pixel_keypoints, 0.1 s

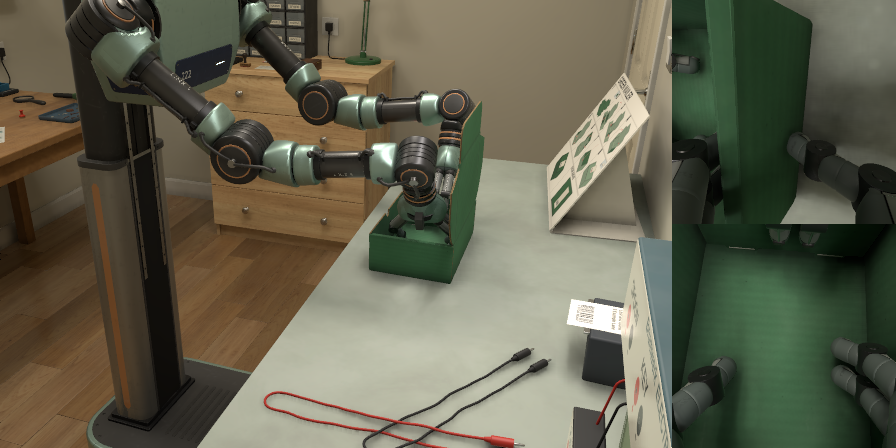R 179 35 1345, 18 60 78, 97 4 -25, 70, tips 0 -45 145, 12 42 146, -12 43 146. L 222 -18 1446, -17 98 -7, 30 12 95, 9, tips 0 10 142, 12 -16 147, -12 -16 147. Base. Camera 601, 0 -91 -41

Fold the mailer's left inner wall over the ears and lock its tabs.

R582479504566533503608535504t500501501i500500500m500499500 L612404500603487496602484502t500495498i500508497m500508496 B500500500
